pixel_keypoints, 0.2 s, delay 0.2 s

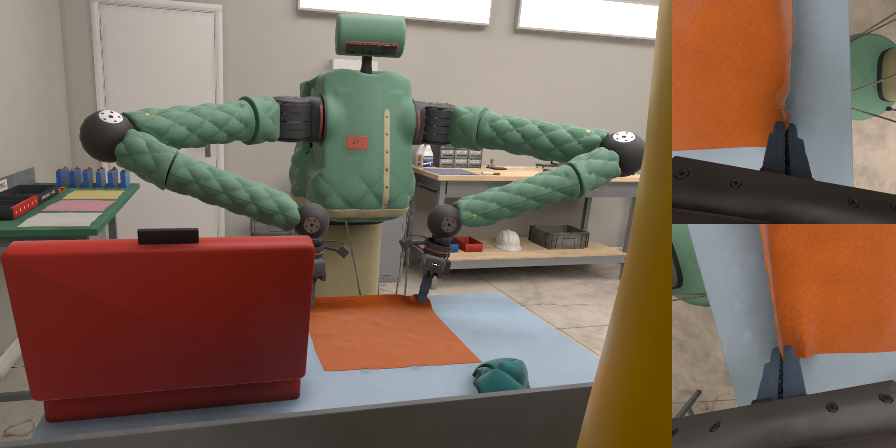R -69 195 1251, -4 97 23, 37 22 -90, 2. L 225 192 1314, -24 95 18, 10 -16 98, 2. Base. Camera 504, 4 -97 -22

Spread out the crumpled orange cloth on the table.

R476535466473604465475607470 L609534471590597466592600472 B500500500
